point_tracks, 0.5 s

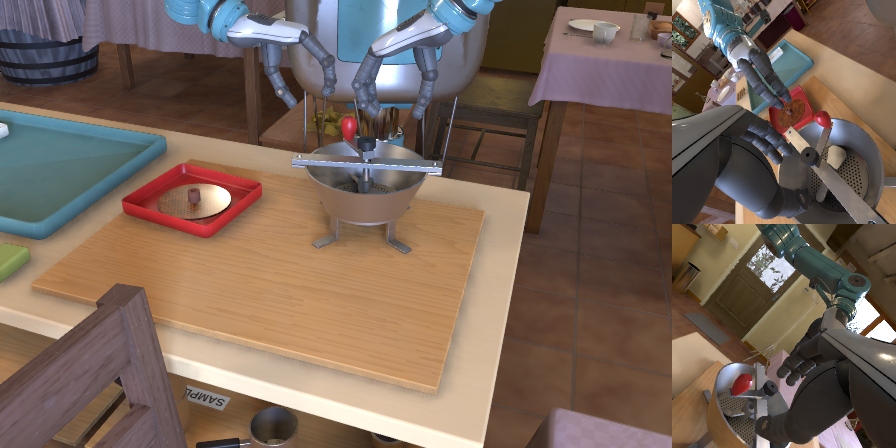R -41 -196 927, 40 85 35, 86 -21 -47, 50, tips 15 15 124, 21 79 125, 4 79 125. L 83 -161 859, -2 85 52, 97 14 -19, 44, tips 15 -17 124, 21 -76 126, 4 -76 125. Base. Camera 521, 2 -86 -52
0: (272.6, 12.9, 0.886)
1: (288.2, 98.2, 0.944)
2: (327.5, 83.8, 0.911)
3: (0.015, 0.015, 0.124)
4: (0.021, 0.079, 0.125)
5: (0.004, 0.079, 0.125)
10: (402.0, 16.5, 0.796)
11: (418.3, 108.5, 0.853)
12: (372.4, 103.6, 0.865)
13: (0.015, -0.017, 0.124)
14: (0.021, -0.076, 0.126)
15: (0.004, -0.076, 0.125)
base: (0.000, 0.000, 0.000)

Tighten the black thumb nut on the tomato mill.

0: (280.7, 20.1, 0.891)
1: (298.7, 103.2, 0.948)
2: (332.9, 90.6, 0.922)
3: (0.015, 0.020, 0.124)
4: (0.021, 0.075, 0.125)
5: (0.004, 0.077, 0.125)
10: (386.8, 13.9, 0.806)
11: (404.0, 103.4, 0.868)
12: (359.4, 102.1, 0.869)
13: (0.015, -0.018, 0.124)
15: (0.004, -0.075, 0.125)
